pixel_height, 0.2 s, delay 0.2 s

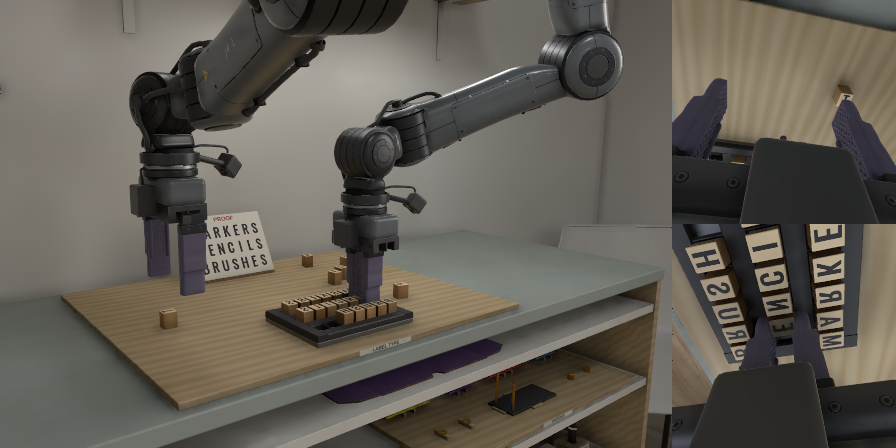R 43 256 854, 0 100 -1, -61 1 79, 19. L -199 192 724, 0 100 0, -61 0 80, 94. Base. Camera 296, 0 17 98, 100 0 0

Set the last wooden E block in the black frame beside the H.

R363294041500500500515 L174274104 B500500500
